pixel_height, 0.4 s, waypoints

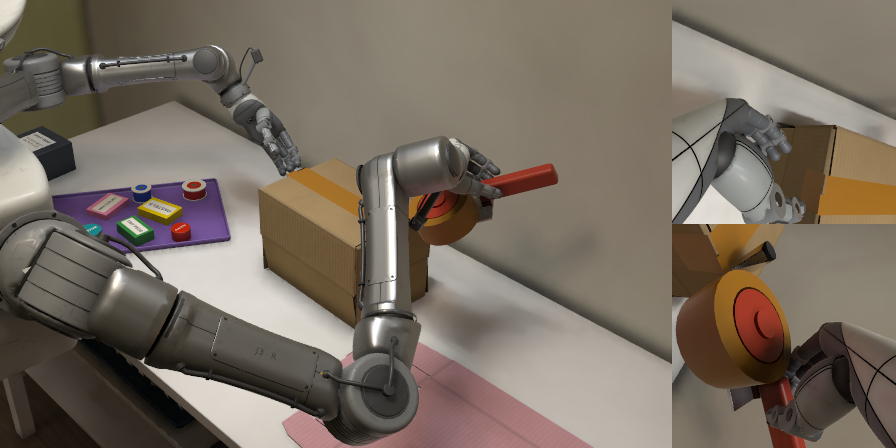R 255 744 1245, 79 54 28, -34 1 94, 21, tips 15 31 135, 22 71 136, 6 64 135, -12 57 130. L -93 853 1538, 40 33 -86, -44 -75 -50, 53, tips 13 -16 134, 25 -86 135, 6 -86 136, -11 -86 132. Base. Camera 1046, 1 55 84, 100 -1 0

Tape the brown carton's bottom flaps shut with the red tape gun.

R517245216509532528484t502528491i500479494m500491495r500500500 L286170164557502450501t500500500i500500500r500500500 B500500500
